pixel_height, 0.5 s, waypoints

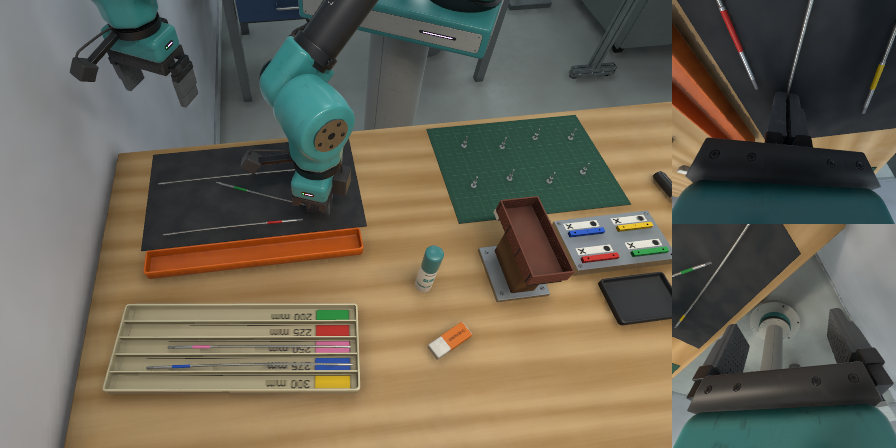R -282 474 586, 0 100 0, -93 0 37, 94. L -26 593 437, 0 100 0, 27 0 96, 2. Camera 605, 0 83 56, 100 0 0

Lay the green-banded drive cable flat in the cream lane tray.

R159085131 L317189062499499500498
